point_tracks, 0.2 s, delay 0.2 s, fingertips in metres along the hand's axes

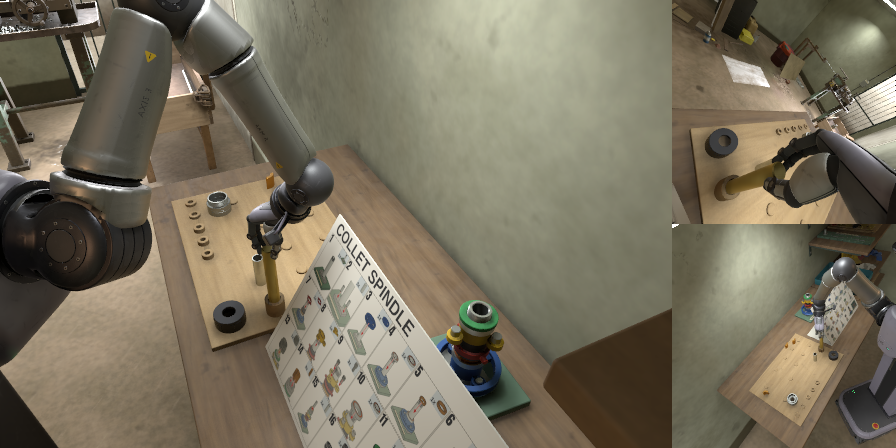R -119 46 842, 1 78 62, -77 -39 50, 14, tips 13 25 104, 20 53 105, 5 52 105, -8 34 52. Base. Camera 730, -1 -78 -62
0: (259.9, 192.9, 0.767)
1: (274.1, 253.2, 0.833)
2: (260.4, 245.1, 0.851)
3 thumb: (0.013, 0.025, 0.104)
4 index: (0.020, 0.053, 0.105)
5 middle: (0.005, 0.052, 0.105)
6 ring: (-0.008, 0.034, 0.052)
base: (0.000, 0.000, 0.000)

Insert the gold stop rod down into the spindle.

0: (257.5, 167.2, 0.738)
1: (269.5, 230.2, 0.808)
2: (261.2, 225.5, 0.818)
3 thumb: (0.015, 0.047, 0.096)
4 index: (0.018, 0.041, 0.101)
5 middle: (0.004, 0.040, 0.100)
6 ring: (-0.008, 0.034, 0.049)
